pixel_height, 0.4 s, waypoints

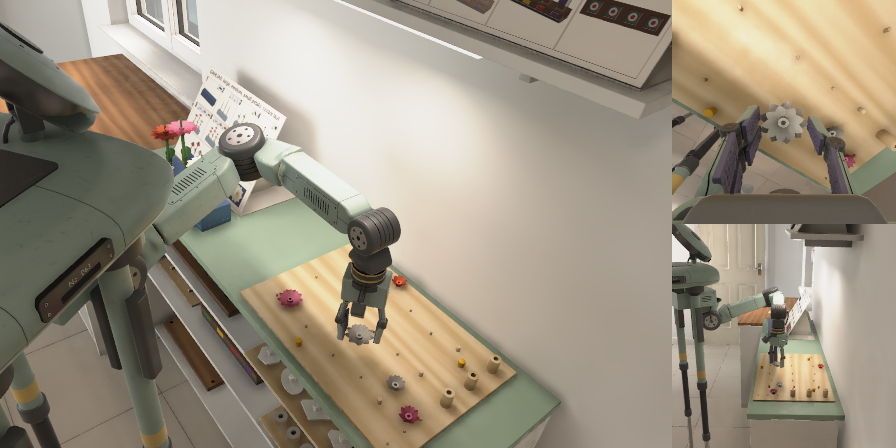R 105 790 729, 1 100 0, 97 -1 -26, 57. Base. Camera 878, 4 59 81, 100 -7 0

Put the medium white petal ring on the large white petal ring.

R315274131500478501496 B500500500
